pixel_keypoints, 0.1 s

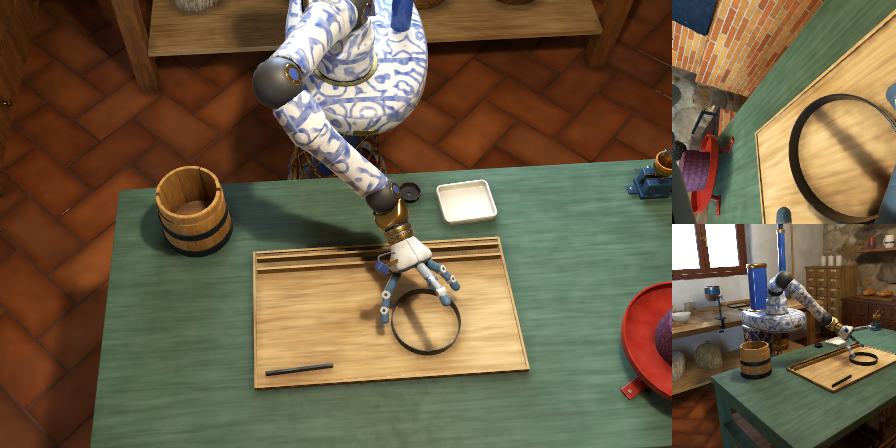R 196 171 1480, 39 92 -3, -21 12 97, 142, tips 0 -101 134, 87 50 135, -87 50 134. Base. Camera 1442, 0 -54 -84

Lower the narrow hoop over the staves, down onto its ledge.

R571543500607621500581622500t500500500i500500500m500500500 B500500500
